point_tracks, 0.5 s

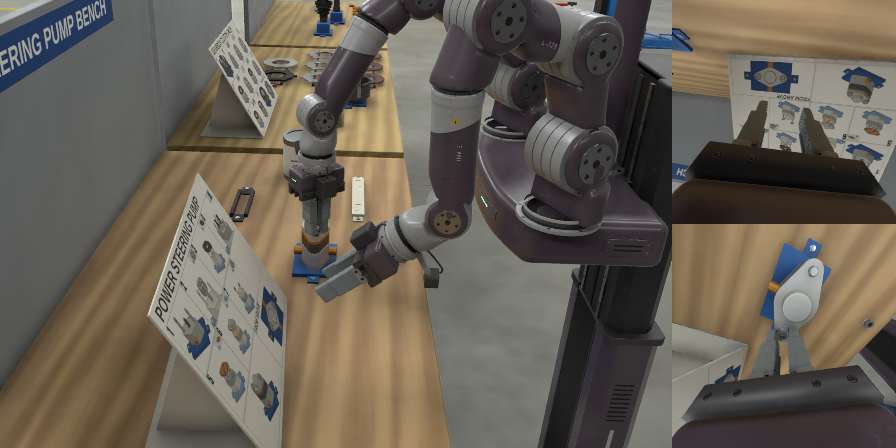R -38 4 1332, -2 89 46, 84 -23 49, 17. L -9 91 1078, -76 49 43, -20 45 -87, 45. Base. Camera 729, 2 -89 -46
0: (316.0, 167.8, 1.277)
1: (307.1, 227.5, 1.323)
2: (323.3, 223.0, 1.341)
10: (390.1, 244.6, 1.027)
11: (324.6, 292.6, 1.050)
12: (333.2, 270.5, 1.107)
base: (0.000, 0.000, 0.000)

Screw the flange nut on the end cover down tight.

0: (312.7, 167.7, 1.277)
1: (307.1, 223.9, 1.336)
2: (316.0, 226.6, 1.327)
10: (390.1, 244.5, 1.027)
11: (324.6, 292.5, 1.050)
12: (333.1, 270.4, 1.107)
